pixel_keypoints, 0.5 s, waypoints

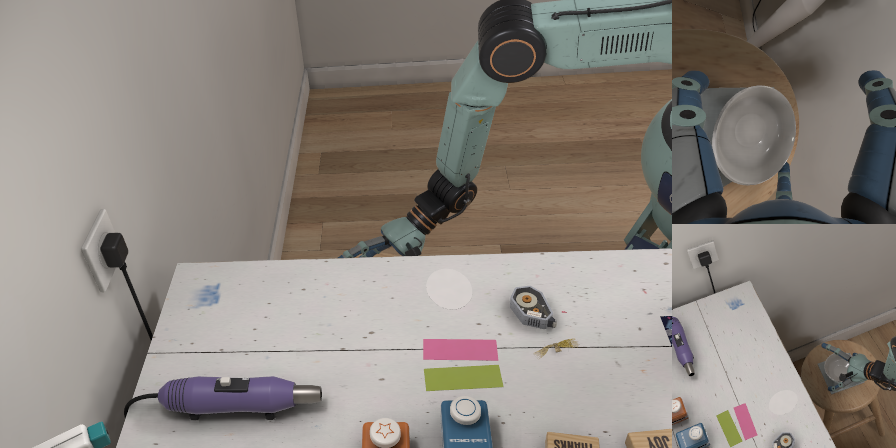R 59 110 1385, -68 72 16, -68 -69 24, 142, tips 0 -91 141, 79 45 141, -79 46 141. Camera 1512, -9 -76 -65

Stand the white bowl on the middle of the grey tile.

R586468475t500499500i500500500m500500500
